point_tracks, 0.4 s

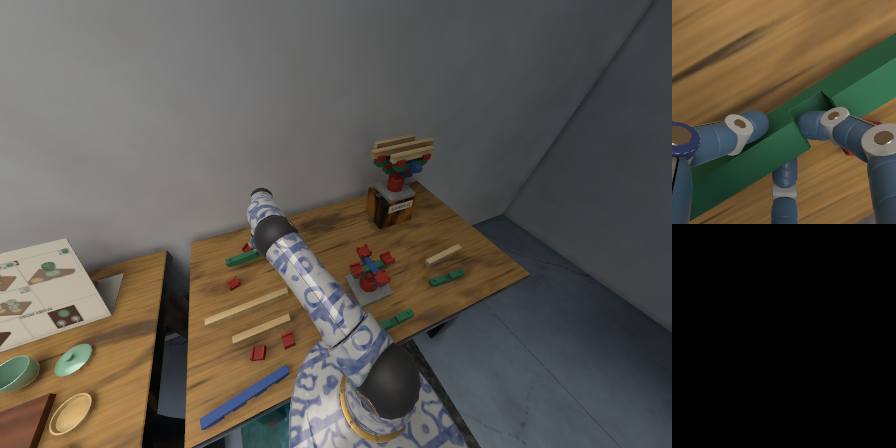R -296 101 929, -17 75 64, -83 -46 32, 24, tips 0 -20 145, 16 10 145, -17 11 145. Base. Head -24 45. Camera 802, 0 -71 -70
0: (262.6, 225.9, 0.853)
1: (267.6, 250.0, 0.922)
2: (260.0, 244.8, 0.937)
3: (0.000, -0.020, 0.145)
4: (0.016, 0.010, 0.145)
5: (-0.017, 0.011, 0.145)
base: (0.000, 0.000, 0.000)
head: (-0.422, 0.782)

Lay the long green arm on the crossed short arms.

0: (283.7, 212.6, 0.802)
1: (286.0, 238.4, 0.874)
2: (280.5, 234.8, 0.884)
3: (0.000, -0.015, 0.143)
4: (0.010, 0.006, 0.142)
5: (-0.009, 0.004, 0.141)
